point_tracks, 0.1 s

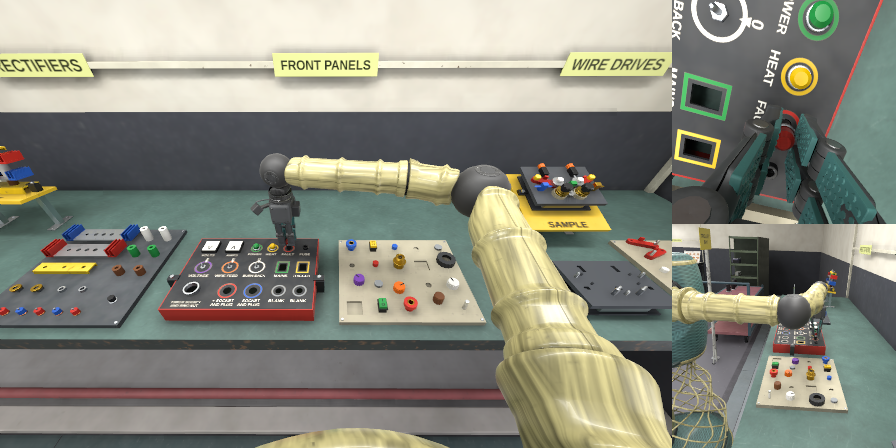R -152 44 818, 0 78 62, 0 -62 78, 15. Base. Head -12 38. Camera 1429, 0 -79 -61
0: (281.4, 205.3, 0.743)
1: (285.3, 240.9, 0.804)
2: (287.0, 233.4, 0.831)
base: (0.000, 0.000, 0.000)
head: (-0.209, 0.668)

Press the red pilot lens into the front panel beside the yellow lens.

0: (281.5, 205.7, 0.746)
1: (285.8, 239.5, 0.812)
2: (286.8, 235.3, 0.828)
head: (-0.208, 0.668)
